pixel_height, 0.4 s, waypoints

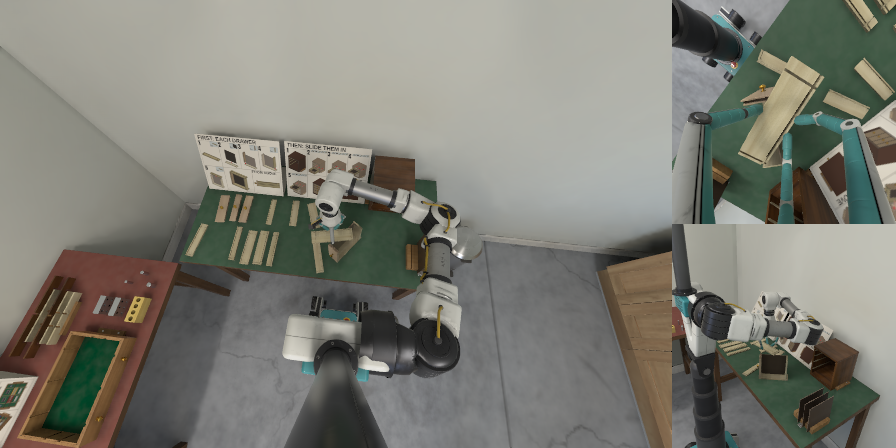R -22 978 385, 0 100 -1, -10 1 100, 46, tips 0 -43 199, 15 16 197, -17 16 197. Base. Camera 1180, 0 92 40, 100 0 0

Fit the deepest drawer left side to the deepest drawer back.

R343231190498432500485t500525496i492481495m507485496 B500500500
